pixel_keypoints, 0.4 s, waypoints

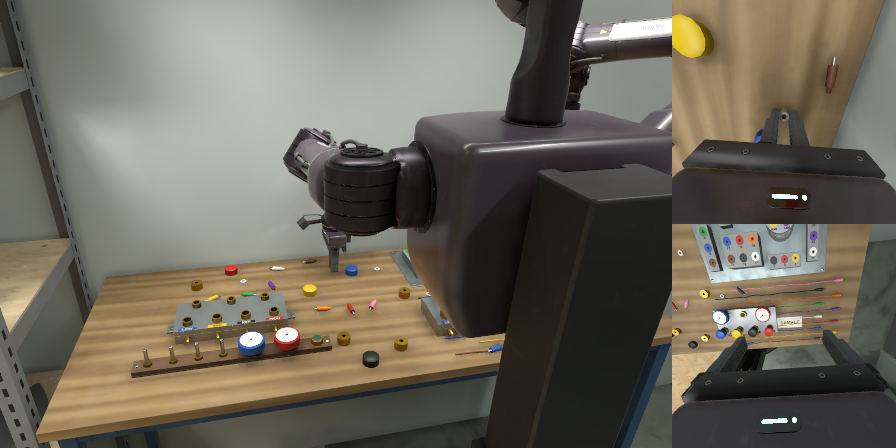R 491 -126 1060, -1 91 42, 98 -8 19, 110. L -7 118 1303, -1 90 43, -21 -42 88, 14. Base. Camera 673, 1 -91 -42

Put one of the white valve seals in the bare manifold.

R721339500685419500735415500 L493463459492520458494527463 B500500500
